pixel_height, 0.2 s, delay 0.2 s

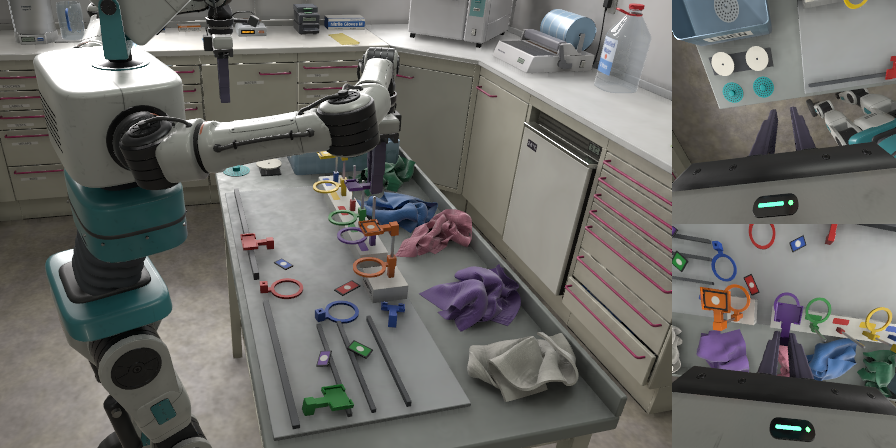R 101 545 1150, 2 100 1, -24 0 97, 15. L -281 483 1542, 0 100 0, 24 0 -97, 24. Base. Camera 738, 2 49 87, 100 -3 0

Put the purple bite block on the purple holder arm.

R374184191500500500485 L224095255 B500500500
